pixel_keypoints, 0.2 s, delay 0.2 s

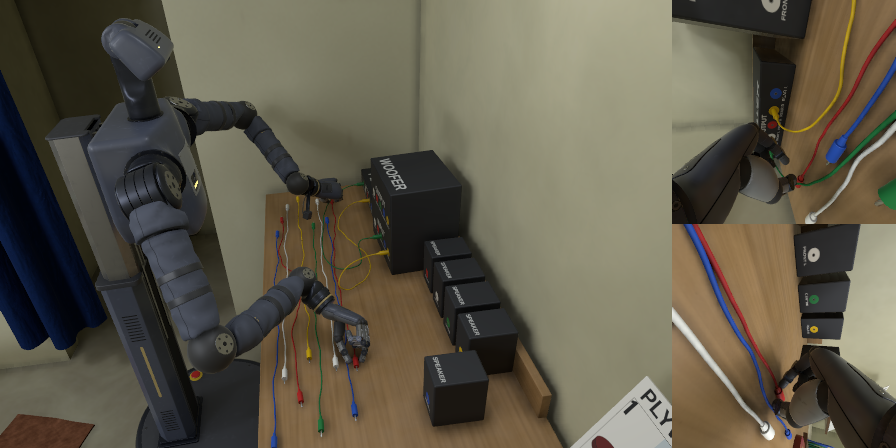R 46 319 1192, 12 97 -23, 99 -13 1, 6, tips 13 32 124, 15 63 126, 6 43 74, -10 40 66, -22 39 59. L -14 -84 1785, 2 22 97, -99 12 -1, 6, tips 15 -32 124, 15 -62 126, 6 -44 75, -10 -40 66, -21 -39 59. Base. Camera 915, -7 -85 -53

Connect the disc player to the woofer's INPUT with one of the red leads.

R510624500512699500521698500t503504501i501496500m500500500r500500500l500500500 L494449500493464500498463500t500500500i499500500m500500500r500500500l500500499 B500500500
